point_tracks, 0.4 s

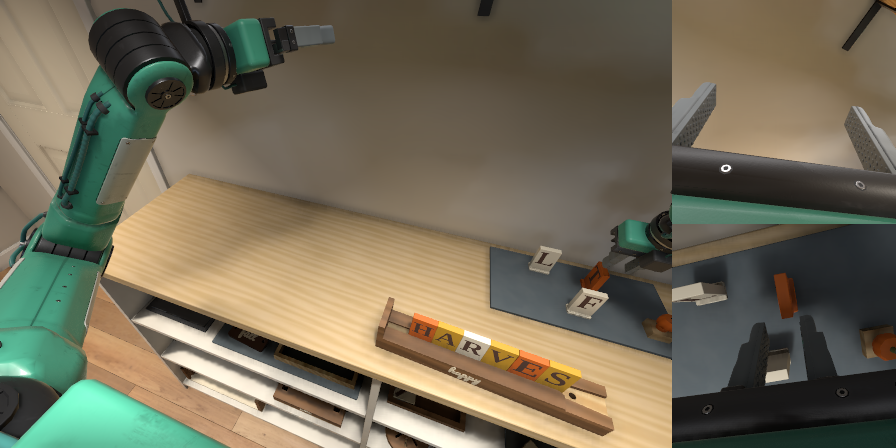R 570 81 613, 14 49 86, 92 25 -29, 27. L -57 -254 436, 66 -44 61, 73 16 -67, 110. Base. Camera 590, 0 -75 -66
0: (666.4, 236.4, 0.509)
1: (605.1, 260.1, 0.620)
2: (633.2, 266.9, 0.606)
10: (220.5, 53.9, 0.363)
11: (327.2, 33.6, 0.393)
12: (268.5, 54.9, 0.480)
base: (0.000, 0.000, 0.000)

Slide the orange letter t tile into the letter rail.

0: (663.0, 237.0, 0.523)
1: (603.4, 259.8, 0.634)
2: (630.7, 266.3, 0.620)
10: (220.3, 53.9, 0.363)
11: (327.1, 33.5, 0.392)
12: (268.3, 54.8, 0.479)
